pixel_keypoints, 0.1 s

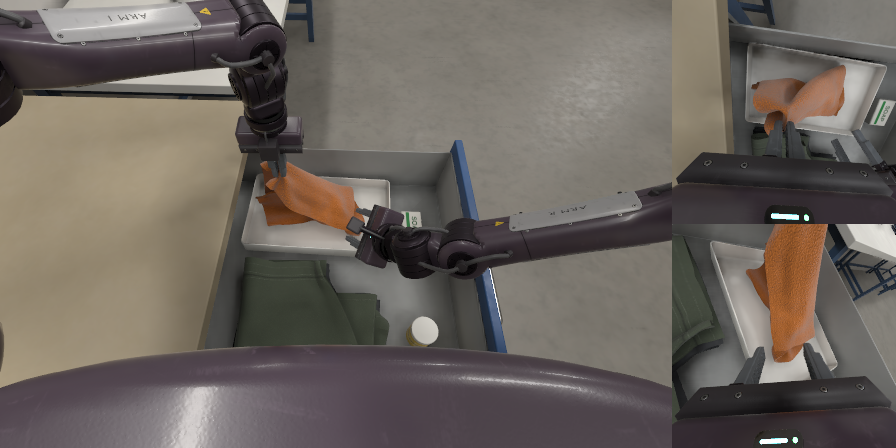R 46 4 708, -40 -21 89, 35 -94 -6, 55. L -115 -110 653, 0 49 87, 100 0 0, 5. Base. Head 0 60. Camera 730, 0 -49 -87

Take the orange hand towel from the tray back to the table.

R544517520510520515521478518 L432351500448418500439418500 E499500
